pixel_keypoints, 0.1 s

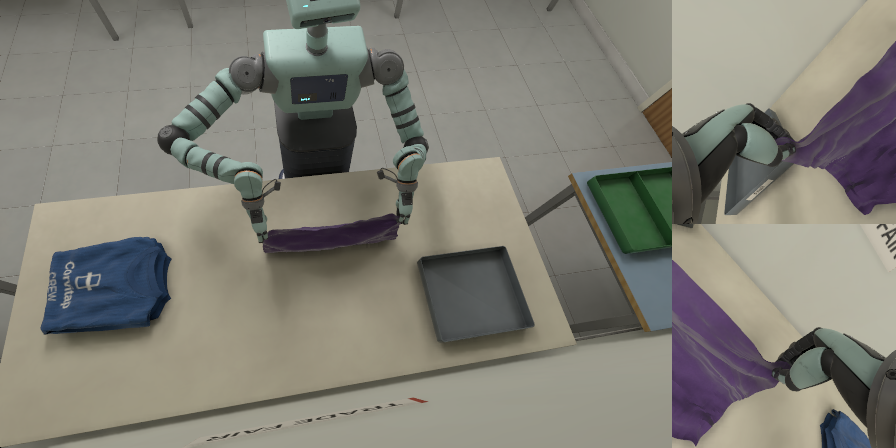R -228 34 1066, -5 45 89, 16 88 -44, 0, tips 13 36 102, 17 46 104, 4 45 104. L 210 -19 1117, -6 46 89, -16 -88 44, 0, tips 13 -37 102, 17 -45 104, 4 -44 104. Base. Camera 1202, 6 -40 -92

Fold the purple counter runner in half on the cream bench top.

R421479481427504482427513482t502514493i500489495m500498499 L571453483562480484563488483t502486493i500510496m500505497 B500500500
